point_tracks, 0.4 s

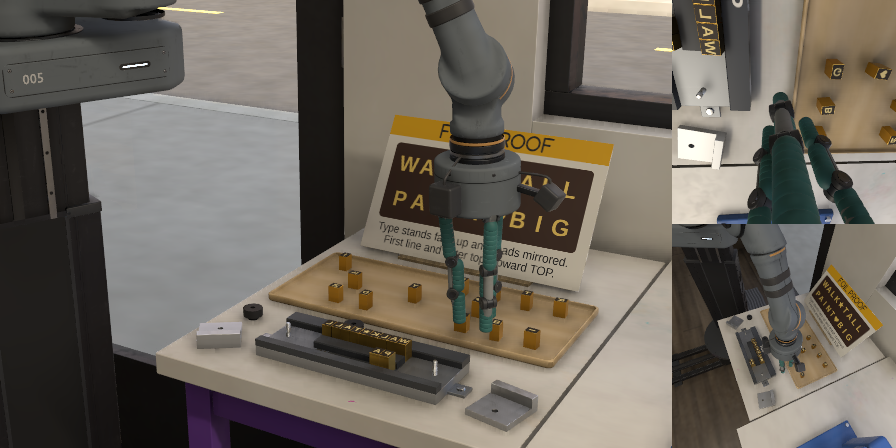R 174 109 1255, 5 94 33, -27 -31 91, 31. Camera 587, -1 -94 -34
0: (476.6, 219.6, 1.216)
1: (485.5, 320.0, 1.232)
2: (469.2, 304.2, 1.278)

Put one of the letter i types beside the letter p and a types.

0: (530.0, 217.1, 1.244)
1: (542.0, 314.6, 1.261)
2: (518.8, 300.6, 1.305)
